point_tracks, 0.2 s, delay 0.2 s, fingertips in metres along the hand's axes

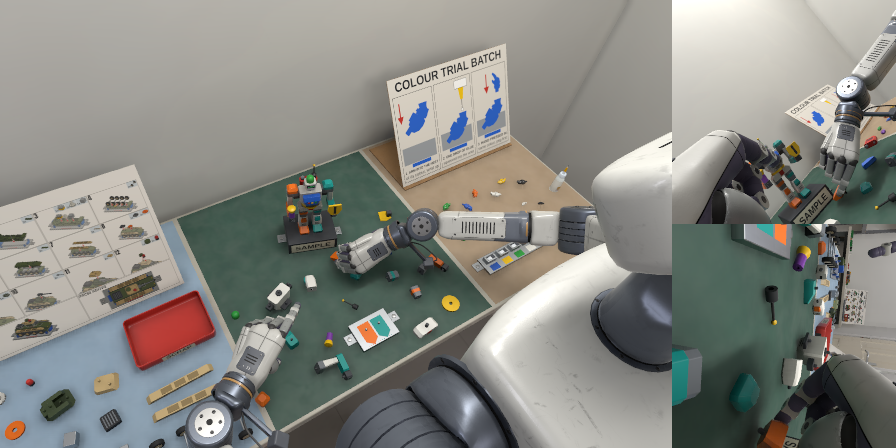R 16 84 1115, -63 3 77, -59 62 -51, 10, tips 15 27 124, 16 61 126, 7 44 68, -10 40 61, -21 40 55. L -94 209 860, 25 -6 97, -33 93 15, 72, tips 15 12 123, 15 -106 124, 6 -44 74, -10 -40 66, -21 -39 60. Base. Camera 960, 5 -61 -79
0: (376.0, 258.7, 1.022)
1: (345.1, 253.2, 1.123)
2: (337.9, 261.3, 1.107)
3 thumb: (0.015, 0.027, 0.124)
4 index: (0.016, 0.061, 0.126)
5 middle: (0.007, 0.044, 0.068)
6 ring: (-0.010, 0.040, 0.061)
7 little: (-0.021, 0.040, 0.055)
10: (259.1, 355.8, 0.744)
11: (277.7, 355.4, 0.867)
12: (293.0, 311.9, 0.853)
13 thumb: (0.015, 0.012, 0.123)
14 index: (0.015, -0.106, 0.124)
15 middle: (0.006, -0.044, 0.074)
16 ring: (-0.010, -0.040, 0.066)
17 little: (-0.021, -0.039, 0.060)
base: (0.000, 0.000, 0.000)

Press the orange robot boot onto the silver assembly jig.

0: (370.4, 248.6, 0.978)
1: (344.3, 250.0, 1.085)
2: (338.8, 255.1, 1.076)
3 thumb: (0.017, 0.038, 0.122)
4 index: (0.017, 0.050, 0.122)
5 middle: (0.007, 0.044, 0.064)
6 ring: (-0.010, 0.041, 0.058)
7 little: (-0.021, 0.040, 0.052)
16 ring: (-0.010, -0.040, 0.067)
